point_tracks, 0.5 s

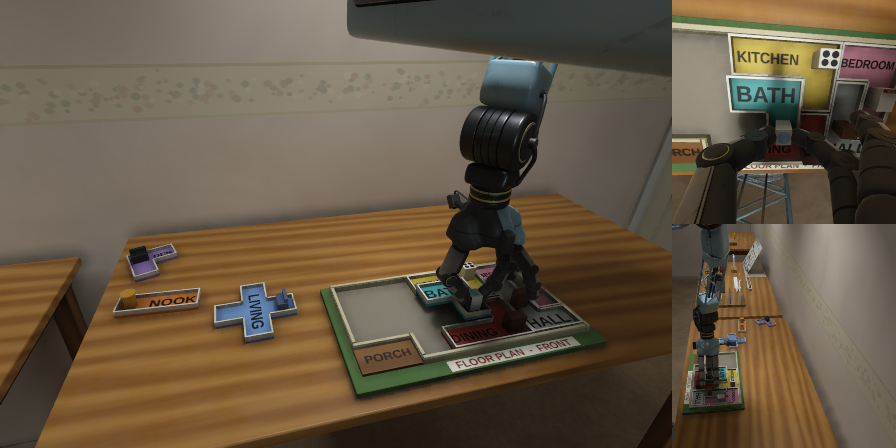R 245 118 681, 5 87 49, 97 -16 19, 15, tips 0 -21 175, 30 95 176, 0 18 176, -30 95 176. Camera 491, 1 -88 -47
0: (482.5, 231.5, 0.622)
1: (464.4, 291.6, 0.678)
2: (482.2, 287.7, 0.684)
3: (0.000, -0.021, 0.175)
4: (0.030, 0.095, 0.176)
5: (0.000, 0.018, 0.176)
6: (-0.030, 0.095, 0.176)

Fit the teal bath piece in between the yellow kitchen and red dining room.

0: (481.2, 238.5, 0.629)
1: (467.0, 296.6, 0.686)
2: (477.2, 294.3, 0.690)
3: (0.000, 0.007, 0.161)
4: (0.030, 0.095, 0.177)
5: (0.000, -0.021, 0.155)
6: (-0.030, 0.094, 0.177)
